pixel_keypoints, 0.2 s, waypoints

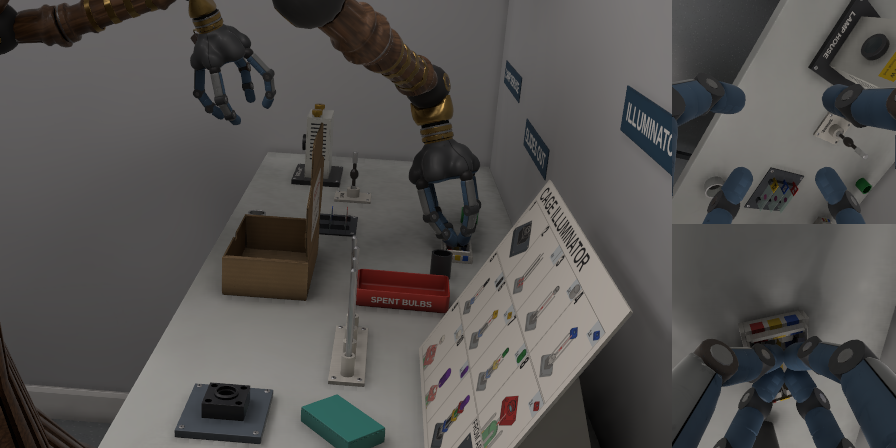R 226 22 1630, 20 98 8, 53 -4 -85, 7, tips 0 -13 179, 13 0 178, 0 13 179, -13 0 179. L -202 -254 1883, 31 83 46, 20 -53 82, 89, tips 0 55 179, 55 0 179, 0 -55 179, -55 0 179. Base. Camera 565, 5 -95 -32

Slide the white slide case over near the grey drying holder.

R596418509605512508612511511t500501500i500500500m500499500r500500499 L386247500413306501399340498i500500500m500500500r500500500 B500500500
